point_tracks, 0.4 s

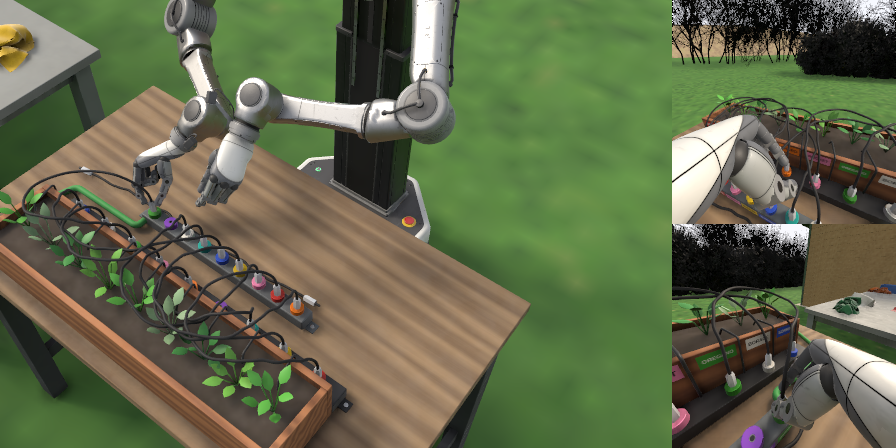R -425 -57 1672, -11 94 32, -99 -13 4, 7, tips 16 36 134, 18 67 135, 7 49 68, -11 47 60. L -280 -61 1513, -57 57 59, -4 -74 67, 11, tips 15 -31 134, 17 -71 135, 7 -47 80, -11 -44 71. Base. Camera 1340, 2 -64 -77
0: (151.8, 147.6, 1.633)
1: (156.0, 199.1, 1.671)
2: (144.8, 197.6, 1.673)
3: (0.016, 0.036, 0.134)
4: (0.018, 0.067, 0.135)
5: (0.007, 0.049, 0.068)
6: (-0.011, 0.047, 0.060)
10: (228.1, 157.5, 1.442)
11: (201.1, 188.3, 1.524)
12: (199.9, 198.9, 1.503)
13: (0.015, -0.031, 0.134)
14: (0.017, -0.071, 0.135)
15: (0.007, -0.047, 0.080)
16: (-0.011, -0.044, 0.071)
base: (0.000, 0.000, 0.000)

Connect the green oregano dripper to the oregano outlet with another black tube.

0: (150.0, 145.8, 1.629)
1: (155.9, 197.7, 1.666)
2: (143.7, 196.4, 1.668)
3: (0.015, 0.033, 0.134)
4: (0.016, 0.068, 0.136)
5: (0.007, 0.047, 0.074)
6: (-0.011, 0.045, 0.067)
10: (228.0, 157.5, 1.442)
11: (201.0, 188.3, 1.524)
12: (199.8, 199.0, 1.503)
13: (0.016, -0.031, 0.134)
14: (0.016, -0.071, 0.135)
